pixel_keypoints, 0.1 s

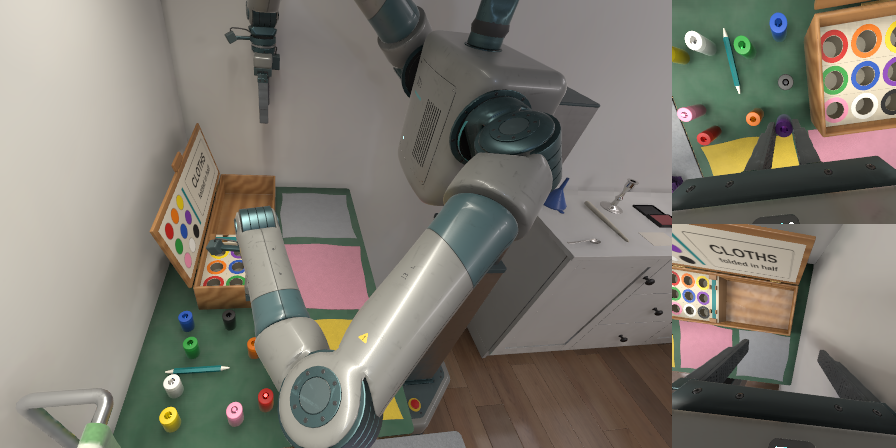R -219 -352 1016, -12 75 65, -13 -66 74, 128. L -177 199 778, -12 75 65, -13 -66 74, 30. Camera 1546, 12 -75 -65

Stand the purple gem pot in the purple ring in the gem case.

R427267500427343500429314500 L421545457423588459422611464
